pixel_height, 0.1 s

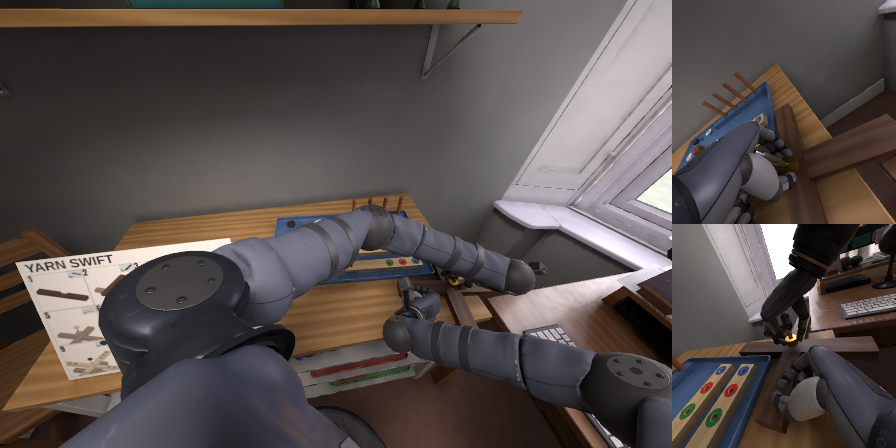R 239 605 353, -1 60 80, 100 -1 2, 0, tips 19 35 123, 17 56 124, 6 44 73, -10 41 65, -21 39 58. L 355 590 368, -1 100 2, 20 2 -98, 20, tips 15 -30 124, 24 -65 125, 6 -65 125, -10 -42 56, -22 -42 51. Base. Head 46 44. Camera 638, 0 69 72, 100 0 0

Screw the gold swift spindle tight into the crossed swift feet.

R413290022498499501506t497497501i498506502m500500500r500500500l501500500 L453281044500500500485t502474490i498513496m499514494r500500500l500500500
